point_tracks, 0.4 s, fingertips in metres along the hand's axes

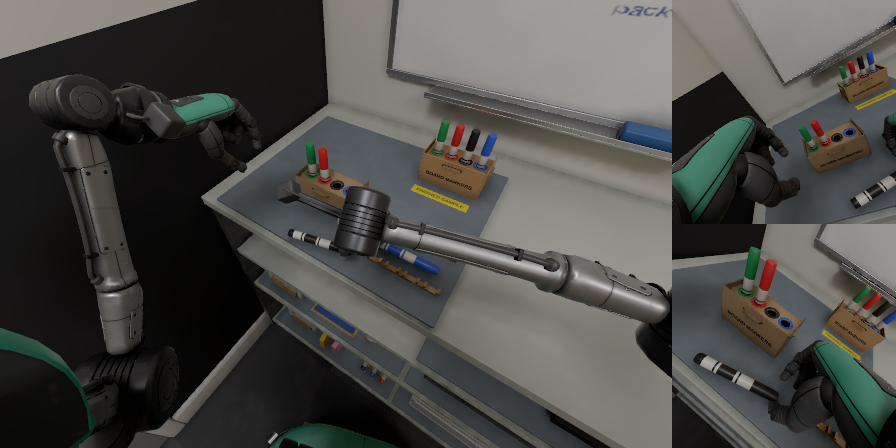R 24 31 541, -16 58 80, 38 -71 59, 18, tips 15 24 124, 15 70 125, 6 44 74, -10 41 66, -21 39 59. L -145 -116 481, 31 45 84, -43 85 -30, 18, tips 15 -24 125, 15 -70 126, 6 -43 74, -10 -40 66, -21 -39 60. Base. Head 16 42. Camera 482, -4 -65 -76
0: (363.3, 197.2, 0.445)
1: (344.4, 247.5, 0.530)
2: (351.8, 232.1, 0.553)
3 thumb: (0.015, 0.024, 0.124)
4 index: (0.015, 0.070, 0.125)
5 middle: (0.006, 0.044, 0.074)
6 ring: (-0.010, 0.041, 0.066)
7 little: (-0.021, 0.039, 0.059)
10: (195.1, 92.1, 0.381)
11: (240.5, 161.6, 0.475)
12: (252.6, 143.6, 0.487)
13 thumb: (0.015, -0.024, 0.125)
14 index: (0.015, -0.070, 0.126)
15 middle: (0.006, -0.043, 0.074)
16 ring: (-0.010, -0.040, 0.066)
17 little: (-0.021, -0.039, 0.060)
base: (0.000, 0.000, 0.000)
head: (0.271, 0.732)

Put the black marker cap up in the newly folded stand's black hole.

0: (360.3, 207.8, 0.465)
1: (342.5, 254.7, 0.549)
2: (349.7, 239.5, 0.572)
3 thumb: (0.015, 0.023, 0.124)
4 index: (0.014, 0.070, 0.125)
5 middle: (0.006, 0.044, 0.075)
6 ring: (-0.010, 0.040, 0.065)
7 little: (-0.021, 0.039, 0.060)
10: (195.1, 92.1, 0.381)
11: (240.6, 161.6, 0.475)
12: (252.6, 143.6, 0.487)
13 thumb: (0.015, -0.023, 0.125)
16 ring: (-0.010, -0.040, 0.065)
